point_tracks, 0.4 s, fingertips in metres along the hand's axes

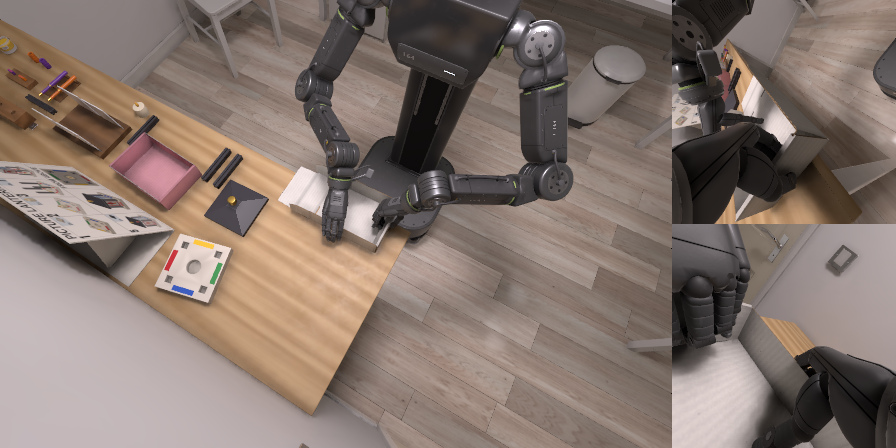R 10 3 983, -2 58 81, -16 80 -57, 81, tips 13 -10 102, 18 81 106, 3 90 106, -11 90 102, -24 87 86. L 149 0 976, 0 70 71, 88 34 -33, 13, tips 13 -31 103, 17 -58 105, 3 -57 104, -10 -55 102, -22 -72 93. Base. Camera 1734, -2 -38 -93
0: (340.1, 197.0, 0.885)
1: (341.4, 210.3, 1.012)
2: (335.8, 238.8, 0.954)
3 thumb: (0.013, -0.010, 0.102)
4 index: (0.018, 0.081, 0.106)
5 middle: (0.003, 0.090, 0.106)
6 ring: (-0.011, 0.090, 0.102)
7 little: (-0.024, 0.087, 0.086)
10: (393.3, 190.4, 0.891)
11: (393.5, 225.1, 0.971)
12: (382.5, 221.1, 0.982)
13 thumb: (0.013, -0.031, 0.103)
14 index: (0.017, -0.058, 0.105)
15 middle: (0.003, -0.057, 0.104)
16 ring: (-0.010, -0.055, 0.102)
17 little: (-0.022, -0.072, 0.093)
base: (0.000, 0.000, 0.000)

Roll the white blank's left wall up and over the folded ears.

0: (340.3, 197.4, 0.891)
1: (341.2, 212.7, 1.014)
2: (336.3, 237.4, 0.962)
3 thumb: (0.017, -0.006, 0.103)
4 index: (0.018, 0.079, 0.106)
5 middle: (0.003, 0.089, 0.106)
6 ring: (-0.010, 0.090, 0.102)
7 little: (-0.024, 0.088, 0.085)
10: (393.6, 190.6, 0.891)
11: (391.6, 224.6, 0.973)
12: (385.0, 222.2, 0.979)
13 thumb: (0.015, -0.047, 0.096)
14 index: (0.017, -0.043, 0.101)
15 middle: (0.003, -0.050, 0.103)
16 ring: (-0.010, -0.052, 0.102)
17 little: (-0.023, -0.075, 0.091)
base: (0.000, 0.000, 0.001)
